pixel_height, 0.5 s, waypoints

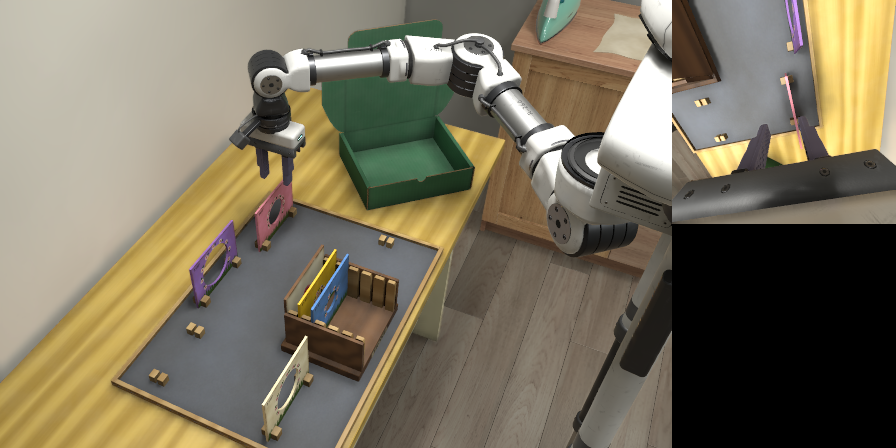R -113 877 1058, 0 100 0, -90 0 43, 40. Base. Camera 1052, 0 69 72, 100 0 0

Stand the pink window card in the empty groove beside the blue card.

R272185130500500500500
